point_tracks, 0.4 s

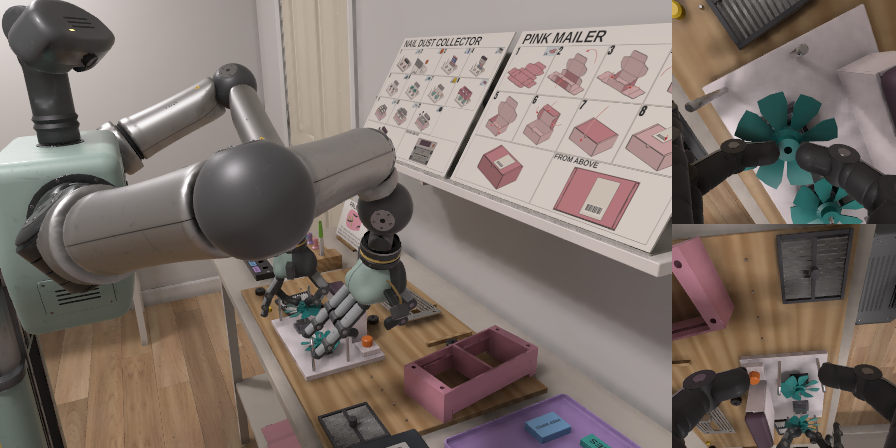R 57 174 842, -5 84 54, -93 16 -34, 46, tips 0 -32 129, 23 100 132, 0 31 131, -23 100 131. L -75 177 1137, 9 89 46, 99 -2 -15, 10, tips 0 17 129, 23 -84 143, 0 -11 131, -23 -78 145. Base. Camera 614, -4 -95 -32
0: (376.9, 272.1, 0.777)
1: (388.3, 326.4, 0.853)
2: (351.4, 335.9, 0.830)
3: (0.000, -0.032, 0.129)
4: (0.023, 0.100, 0.132)
5: (0.000, 0.031, 0.131)
6: (-0.023, 0.100, 0.131)
10: (293.5, 257.0, 1.082)
11: (307.2, 304.2, 1.135)
12: (293.6, 304.2, 1.139)
13: (0.000, 0.017, 0.129)
14: (0.023, -0.084, 0.143)
15: (0.000, -0.011, 0.131)
16: (-0.023, -0.078, 0.145)
base: (0.000, 0.000, 0.000)

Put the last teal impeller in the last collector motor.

0: (377.0, 272.2, 0.777)
1: (388.4, 326.5, 0.853)
2: (351.5, 336.0, 0.830)
3: (0.000, -0.033, 0.129)
4: (0.023, 0.103, 0.128)
6: (-0.023, 0.103, 0.128)
10: (293.8, 260.2, 1.084)
11: (305.1, 307.2, 1.137)
12: (296.1, 307.2, 1.140)
13: (0.000, 0.012, 0.126)
14: (0.023, -0.089, 0.140)
15: (0.000, -0.002, 0.126)
16: (-0.023, -0.077, 0.146)
